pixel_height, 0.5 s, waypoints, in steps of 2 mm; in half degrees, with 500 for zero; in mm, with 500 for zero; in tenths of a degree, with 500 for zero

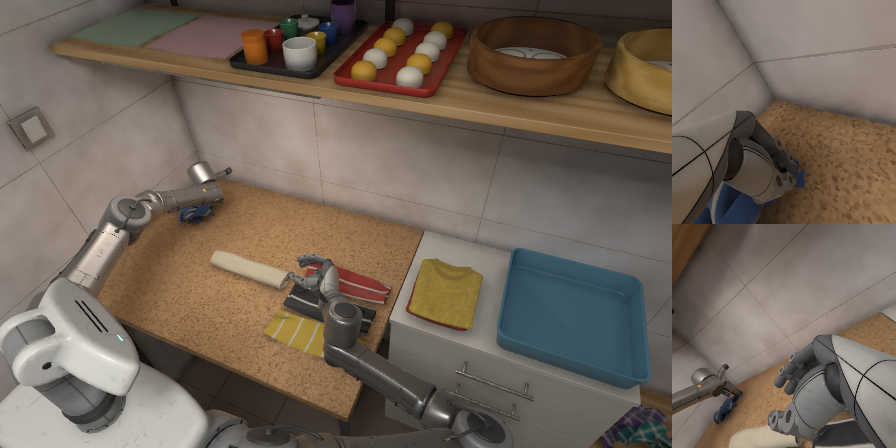R -143 816 686, -82 29 49, 52 0 86, 29, tips 15 28 134, 26 73 136, 7 73 135, -11 43 71. L -506 989 1187, 12 99 9, 59 0 -81, 0, tips 17 -43 134, 26 -55 136, 7 -62 133, -11 -45 62. Base. Camera 1806, -4 69 72, 100 5 0

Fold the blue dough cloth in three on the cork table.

R297268495500500500501t500499500i500500500m500500500r500500500 L214195418500500500500t502484494i497510496m499504499r500498498 B500500500
